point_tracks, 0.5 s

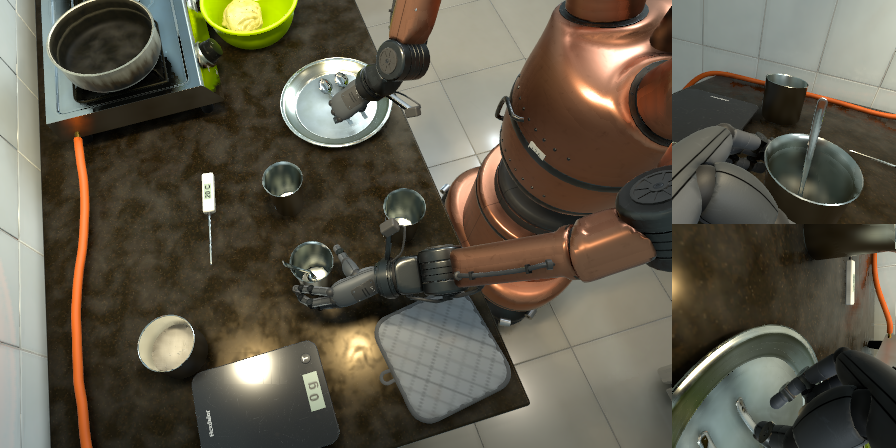R 23 -231 1030, -3 -9 100, -87 50 2, 7, tips 13 26 104, 13 54 105, 6 37 55, -9 35 48. L -30 79 846, -63 -30 72, 66 -69 29, 81, tips 13 11 103, 18 -89 104, 3 -90 105, -11 -90 103. Camera 872, -4 -42 -91
0: (349.3, 103.2, 0.910)
1: (351.6, 109.0, 1.029)
2: (340.5, 115.4, 1.030)
3: (0.013, 0.026, 0.104)
4: (0.013, 0.054, 0.105)
5: (0.006, 0.037, 0.055)
6: (-0.009, 0.035, 0.048)
10: (364.6, 297.7, 0.760)
11: (336.9, 248.4, 0.861)
12: (297.6, 290.6, 0.832)
13: (0.013, 0.011, 0.103)
14: (0.018, -0.089, 0.104)
15: (0.003, -0.090, 0.105)
16: (-0.011, -0.090, 0.103)

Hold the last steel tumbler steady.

0: (339.3, 75.2, 0.835)
1: (347.4, 103.4, 0.953)
2: (332.5, 109.7, 0.951)
3: (0.012, 0.022, 0.105)
4: (0.013, 0.057, 0.105)
5: (0.006, 0.036, 0.061)
6: (-0.009, 0.034, 0.055)
10: (361.0, 296.0, 0.769)
11: (334.0, 247.4, 0.869)
12: (295.0, 289.2, 0.840)
14: (0.017, -0.090, 0.104)
16: (-0.011, -0.090, 0.102)
